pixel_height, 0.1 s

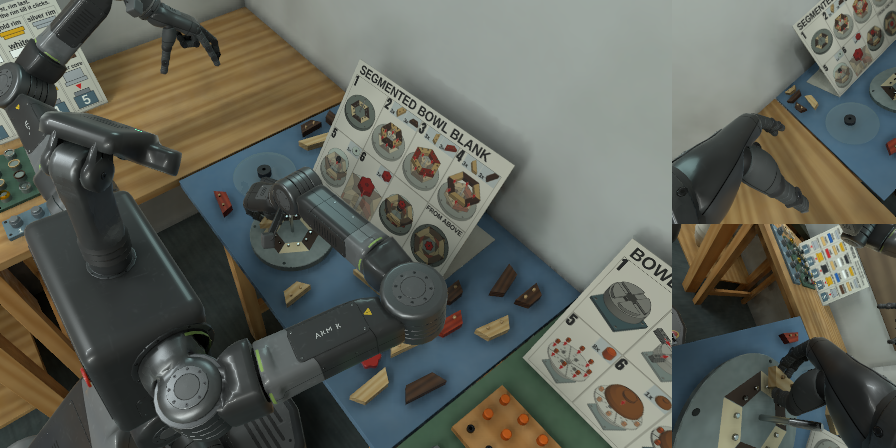R -150 881 699, 11 95 28, -90 -2 44, 20, tips 15 30 124, 23 65 125, 6 65 124, -10 43 56, -22 42 51. L -336 699 1003, 1 99 -15, -93 -5 -37, 96, tips 15 12 123, 24 -105 124, 6 -106 125, -10 -40 66, -22 -39 60. Base. Camera 931, -1 79 61, 100 1 0

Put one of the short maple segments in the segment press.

R269217050500500500485t503526490i499486495m499487494r500499500l501500500 L196073203495519498500t500500500i500500500m500500500r500500500l500500500 B500500500
